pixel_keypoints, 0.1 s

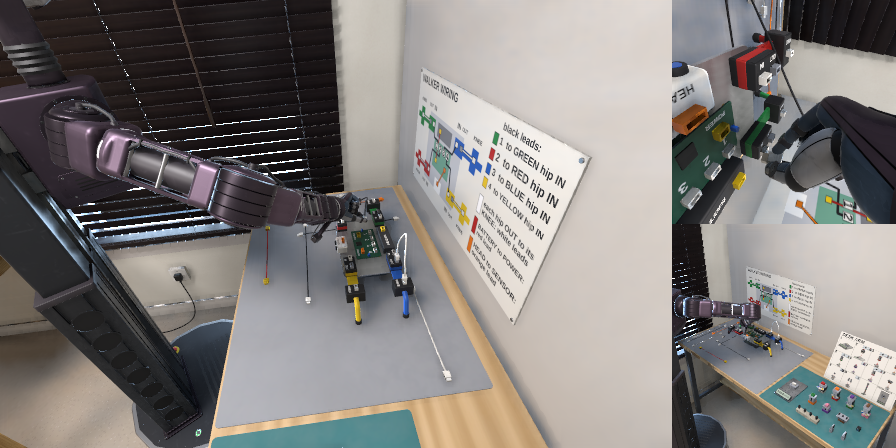R 77 -20 877, 84 34 42, -17 -58 80, 2, tips 13 28 104, 16 48 105, 6 38 53, -9 36 47, -18 35 43. Base. Camera 646, -8 -80 -60

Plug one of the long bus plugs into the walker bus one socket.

R494468510529496512528491504t502509498i499491497r500501499l501499500
